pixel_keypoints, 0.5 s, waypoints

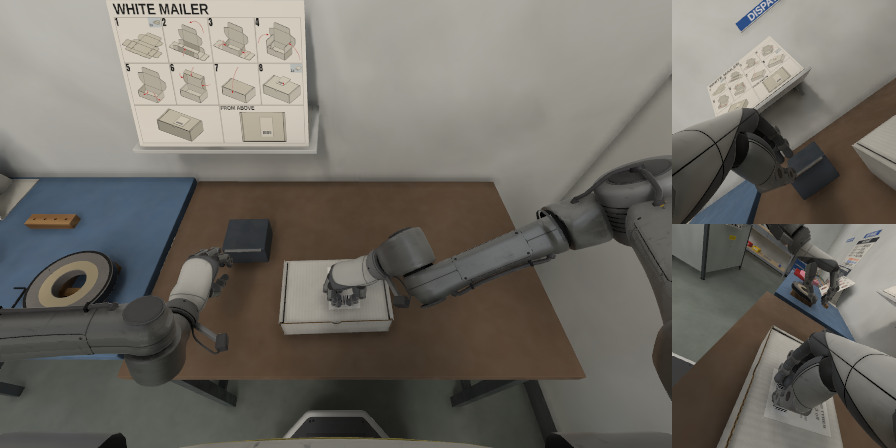R 20 183 702, -4 66 75, -99 -12 6, 11, tips 16 37 134, 25 64 135, 7 66 136, -12 65 131. L -254 107 669, 3 6 100, -4 100 -6, 14, tips 16 -35 135, 24 -65 135, 6 -66 135, -11 -66 131. Base. Head 0 52. Camera 759, 0 -62 -78

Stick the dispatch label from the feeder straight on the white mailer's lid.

R511574504516615502500612503t500497500i500504501m500506502r500503500 L364580500388583500390556500t500500500m499500500r500500500 B501500500 E500500
